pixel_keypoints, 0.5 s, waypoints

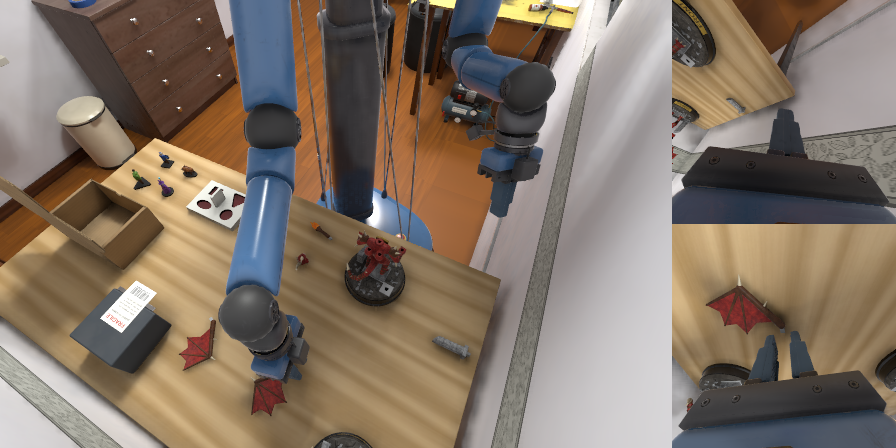R -75 263 612, 19 64 74, 25 -77 59, 21. L 321 -30 650, 5 86 51, 95 -19 23, 0. Base. Camera 687, -4 -56 -83

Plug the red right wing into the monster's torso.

R442679527458730524465698523 L674388500666475501655477499 B499499500
